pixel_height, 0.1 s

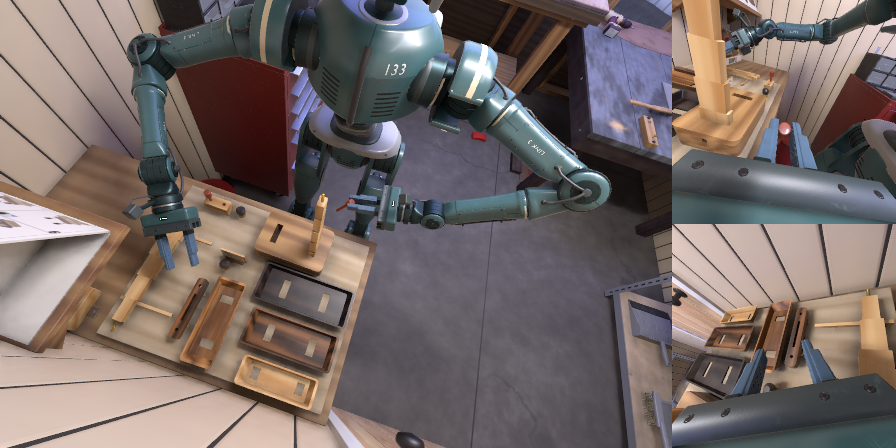R -270 708 219, 24 53 -81, -96 28 -9, 49. L 131 699 398, -95 21 22, 23 0 97, 16. Base. Camera 828, 11 90 43, 99 -12 0

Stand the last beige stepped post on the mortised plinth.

R169266104515510507500 L352202129500500500484 B500500500
